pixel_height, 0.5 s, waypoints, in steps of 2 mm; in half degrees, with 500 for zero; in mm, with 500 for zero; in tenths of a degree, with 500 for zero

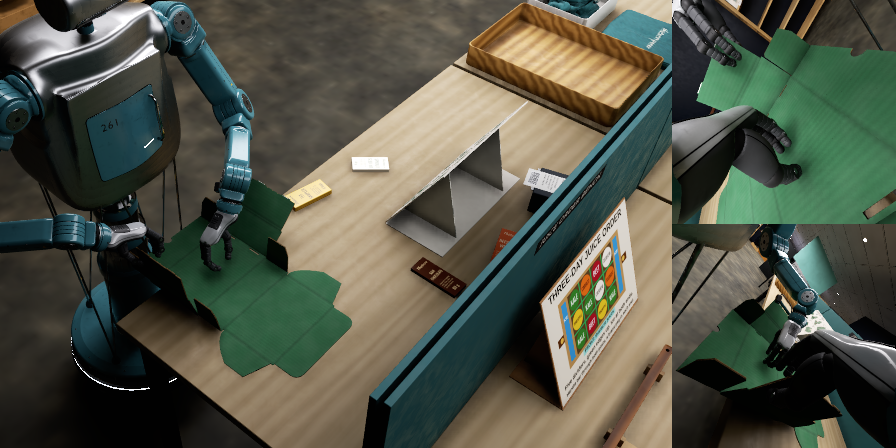R -395 1378 1228, 34 94 1, 76 -28 59, 29, tips 15 25 124, 22 69 126, 4 69 125. L -234 1481 1315, 20 96 -17, 63 1 78, 30, tips 15 -25 124, 21 -70 125, 4 -69 125. Base. Camera 2300, 3 71 70, 100 -4 0

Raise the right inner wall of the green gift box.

R144243463484481520499t501502500m500500500 L221259410502500501501t500500500i501497501m500500500
